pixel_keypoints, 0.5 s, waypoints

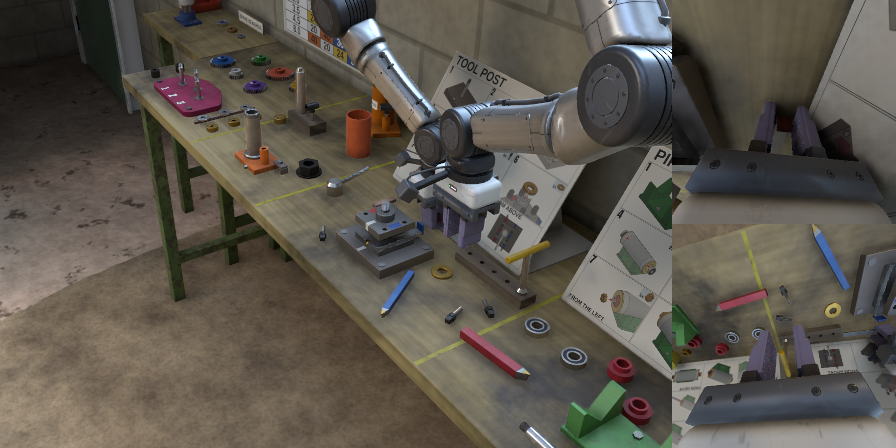R 195 12 1147, 1 84 54, -52 -46 72, 24. L 200 -12 1484, 4 83 55, 88 -29 38, 23. Base. Camera 818, -1 -84 -55

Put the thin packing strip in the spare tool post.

R631408500 L601411500602488497594492503 B500500500
